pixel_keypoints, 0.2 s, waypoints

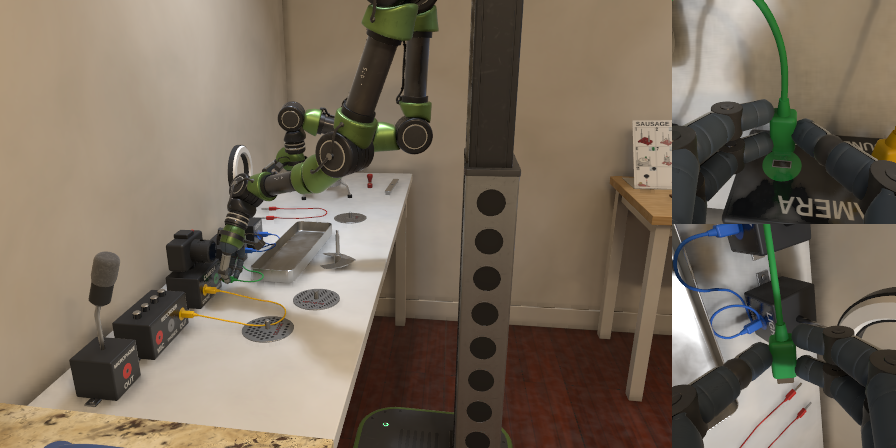R -191 -110 1695, -54 65 53, -77 -64 1, 12, tips 0 -15 145, 12 14 146, -12 13 146. L -284 139 1509, -16 89 43, -27 38 -89, 11, tips 0 14 145, 12 -15 146, -12 -14 146. Base. Camera 653, -3 -95 -32

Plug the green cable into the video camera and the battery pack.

R456402500439447500433441500t500512496i500488495m500489496 L393516502388578505391573499t500476488i500521490m500523489 B500500500
